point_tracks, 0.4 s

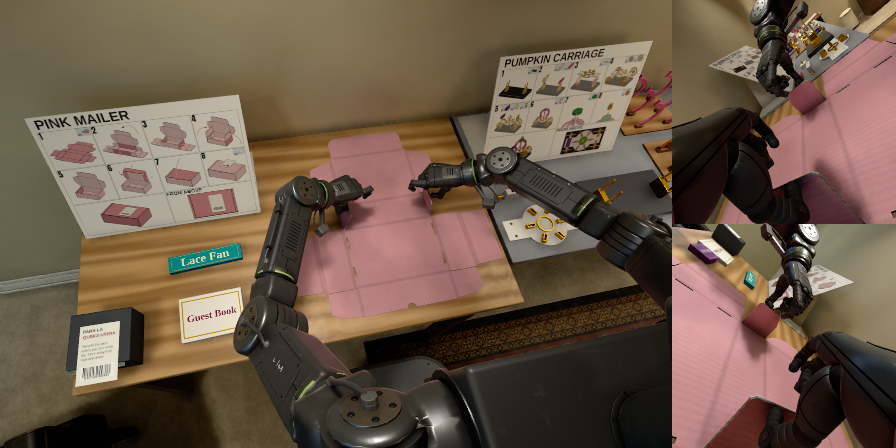R 216 -75 999, -37 37 85, -92 -23 -31, 26, tips 13 14 90, 13 69 91, 5 37 62, -8 34 56, -18 33 50. L 46 -48 972, 22 27 94, -86 52 5, 25, tips 14 -15 90, 13 -69 91, 6 -37 63, -9 -33 55, -18 -33 50. Base. Camera 925, 6 -43 -90
0: (450.6, 170.1, 0.897)
1: (428.7, 195.3, 1.006)
2: (412.9, 190.7, 0.992)
3: (0.013, 0.014, 0.090)
4: (0.013, 0.069, 0.091)
5: (0.005, 0.037, 0.062)
6: (-0.008, 0.034, 0.056)
7: (-0.018, 0.033, 0.050)
10: (344.2, 185.5, 0.859)
11: (345.9, 208.0, 0.973)
12: (361.8, 198.4, 0.971)
13: (0.014, -0.015, 0.090)
14: (0.013, -0.069, 0.091)
15: (0.006, -0.037, 0.063)
16: (-0.009, -0.033, 0.055)
17: (-0.018, -0.033, 0.050)
base: (0.000, 0.000, 0.000)

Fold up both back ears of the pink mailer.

0: (440.9, 183.9, 0.916)
1: (411.0, 201.2, 1.023)
2: (397.3, 190.4, 1.002)
3: (0.012, 0.009, 0.091)
5: (0.005, 0.037, 0.063)
10: (352.4, 197.3, 0.885)
11: (359.9, 209.1, 1.004)
12: (373.7, 193.6, 0.992)
13: (0.013, -0.008, 0.090)
14: (0.013, -0.070, 0.091)
16: (-0.009, -0.034, 0.056)
